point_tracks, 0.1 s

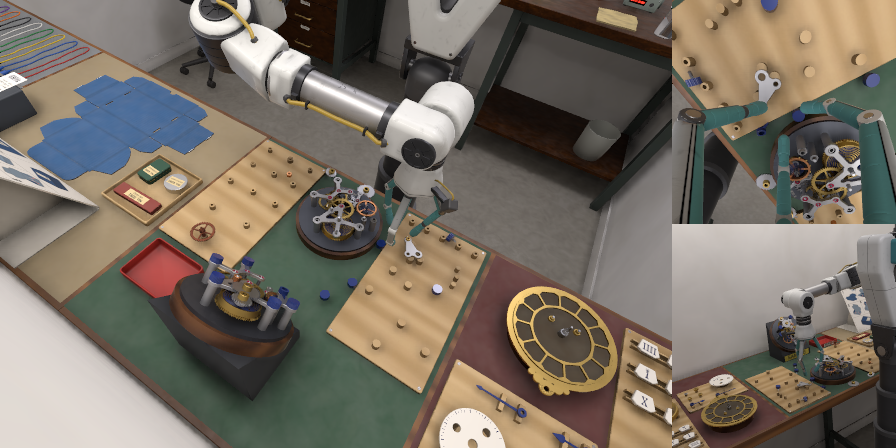R 132 15 779, -8 60 79, -100 -7 -5, 46, tips 0 -30 200, 25 15 200, -25 14 200. Camera 1547, 8 -61 -79
0: (412.2, 191.7, 0.683)
1: (413.5, 231.2, 0.780)
2: (382.4, 228.9, 0.777)
3: (0.000, -0.030, 0.200)
4: (0.025, 0.015, 0.200)
5: (-0.025, 0.014, 0.200)

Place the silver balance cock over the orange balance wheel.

0: (424.1, 200.6, 0.694)
1: (424.4, 239.4, 0.789)
2: (393.6, 235.7, 0.789)
5: (-0.026, 0.015, 0.200)
